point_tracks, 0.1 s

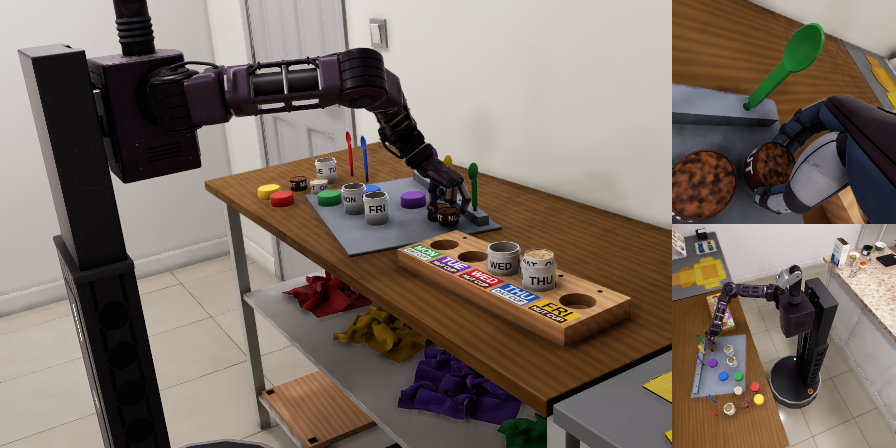R 236 -29 1502, 10 94 34, 88 8 -46, 38, tips 13 11 105, 20 62 105, 5 62 105, -8 33 52, -18 33 47. Base. Camera 549, -9 -94 -34
0: (445.7, 153.4, 1.461)
1: (435.0, 208.0, 1.515)
2: (461.6, 210.0, 1.488)
3: (0.013, 0.011, 0.105)
4: (0.020, 0.062, 0.105)
5: (0.005, 0.062, 0.105)
6: (-0.008, 0.033, 0.052)
7: (-0.018, 0.033, 0.047)
base: (0.000, 0.000, 0.000)

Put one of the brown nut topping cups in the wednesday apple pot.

0: (446.7, 136.7, 1.438)
1: (439.1, 193.0, 1.489)
2: (459.2, 194.3, 1.469)
3: (0.013, 0.021, 0.104)
4: (0.019, 0.058, 0.104)
5: (0.005, 0.056, 0.103)
6: (-0.008, 0.033, 0.050)
7: (-0.018, 0.033, 0.045)
